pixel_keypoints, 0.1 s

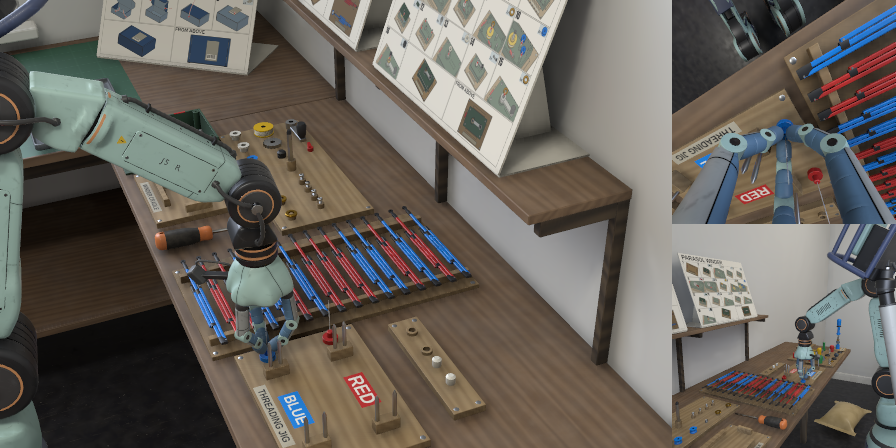R -104 172 1458, 4 85 52, 61 -44 66, 6, tips 0 -10 146, 10 6 147, -10 6 147. Base. Camera 952, -4 -85 -53

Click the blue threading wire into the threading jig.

R422573500424679501434667499t500503500i501500500m499500500 B500500500
